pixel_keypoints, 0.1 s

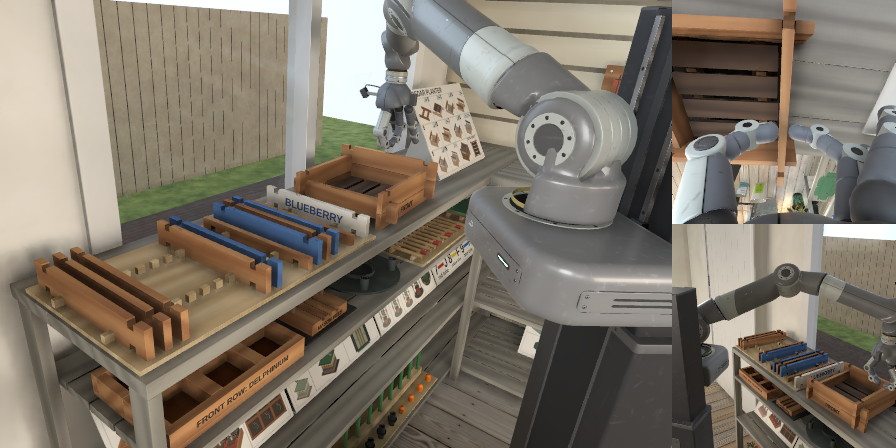R 150 -220 1352, -6 92 38, 54 -29 79, 12, tips 0 -19 158, 30 121 160, 0 16 160, -30 117 164. Base. Camera 448, 6 -92 -39

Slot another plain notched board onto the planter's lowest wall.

R552307479545375480550372480t500500500i500503497m500499500r500506496 B500500500
